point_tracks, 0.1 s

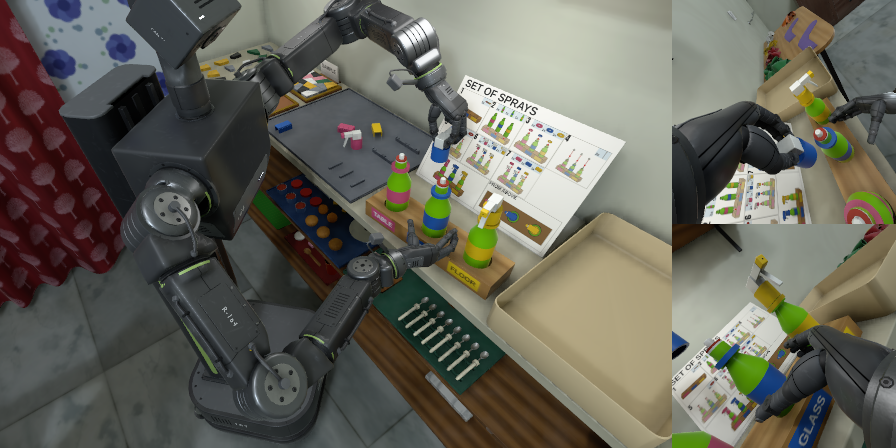R 216 10 884, 39 -67 63, 92 25 -30, 81, tips 12 -11 103, 18 88 105, 3 90 105, -11 90 102, -23 86 87. L 227 -179 831, 5 69 72, -79 -42 46, 15, tips 13 -24 104, 21 -51 105, 6 -52 105, -9 -35 47, -18 -35 42. Base. Camera 1569, -4 -70 -71
0: (417.2, 266.6, 0.808)
1: (409.1, 221.7, 0.900)
2: (453.6, 233.2, 0.869)
3: (0.012, -0.011, 0.103)
4: (0.018, 0.088, 0.105)
5: (0.003, 0.090, 0.105)
6: (-0.011, 0.090, 0.102)
7: (-0.023, 0.086, 0.087)
10: (451.5, 84.8, 0.744)
11: (434.7, 135.8, 0.839)
12: (450.1, 141.2, 0.823)
13: (0.013, -0.024, 0.104)
14: (0.021, -0.051, 0.105)
15: (0.006, -0.052, 0.105)
16: (-0.009, -0.035, 0.047)
17: (-0.018, -0.035, 0.042)
base: (0.000, 0.000, 0.000)

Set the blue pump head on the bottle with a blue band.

0: (421.3, 252.1, 0.835)
1: (412.9, 209.9, 0.926)
2: (456.2, 220.6, 0.896)
3: (0.013, -0.012, 0.103)
4: (0.018, 0.089, 0.105)
5: (0.003, 0.090, 0.106)
6: (-0.010, 0.091, 0.102)
7: (-0.024, 0.088, 0.086)
10: (455.9, 97.7, 0.721)
11: (442.2, 150.1, 0.812)
12: (450.9, 153.9, 0.801)
13: (0.016, -0.048, 0.095)
14: (0.018, -0.039, 0.101)
15: (0.005, -0.042, 0.100)
16: (-0.009, -0.036, 0.047)
17: (-0.018, -0.036, 0.042)
